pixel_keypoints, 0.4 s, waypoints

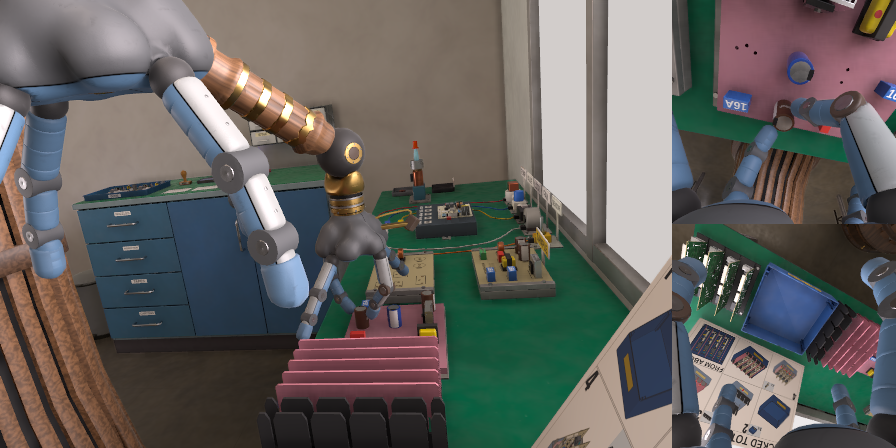R -123 27 317, 13 96 25, 48 -28 83, 195, tips 0 -110 179, 109 0 179, 0 109 179, -109 0 179. L 44 151 894, 13 96 26, 75 7 -65, 29, tips 0 24 179, 146 0 157, 0 -25 179, -146 0 157. Base. Camera 428, -13 -96 -25

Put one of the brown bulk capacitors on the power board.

R265273501134682501414492501 L515533501530628509518623493t500496499i501500500m500505499r501500501 B500500500
